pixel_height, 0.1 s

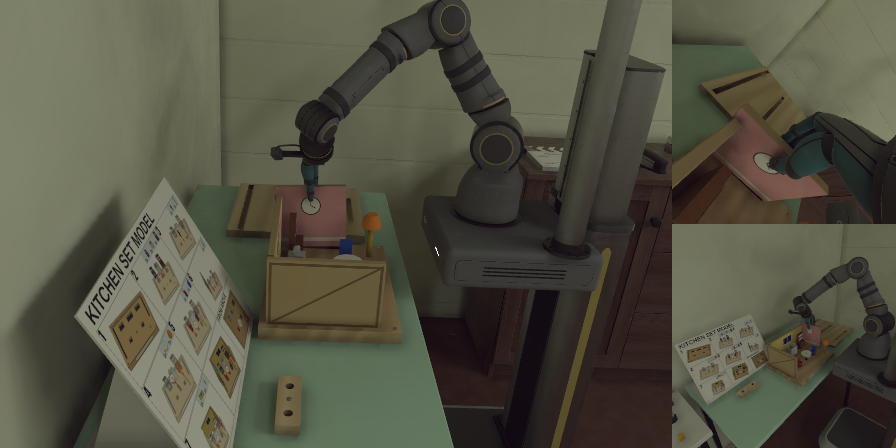R -23 490 1240, 5 100 3, -4 -3 100, 8, tips 13 30 104, 18 51 105, 3 51 105. Base. Camera 621, 2 41 91, 100 -6 0

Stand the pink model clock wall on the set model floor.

R308195125500500500492t501510497i500494498m500496498 B500500500
